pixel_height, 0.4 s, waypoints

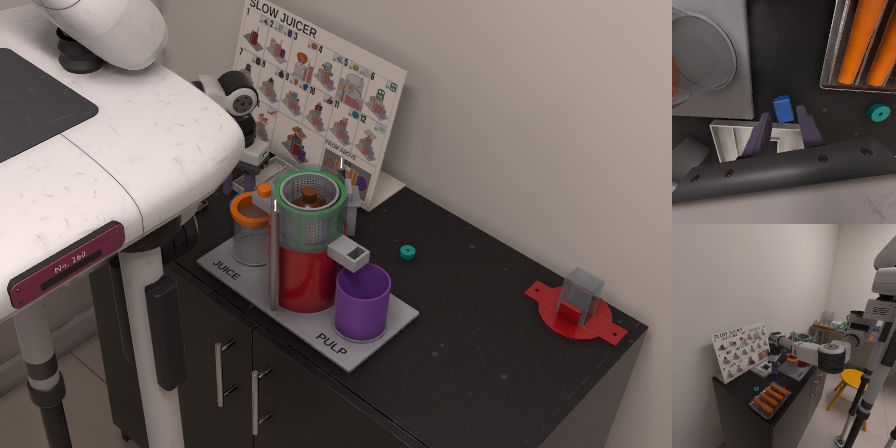R -132 1211 1475, 0 100 0, -90 0 43, 35. Base. Camera 1267, 3 66 75, 100 -5 0

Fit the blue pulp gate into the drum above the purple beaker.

R238199033 B500500500
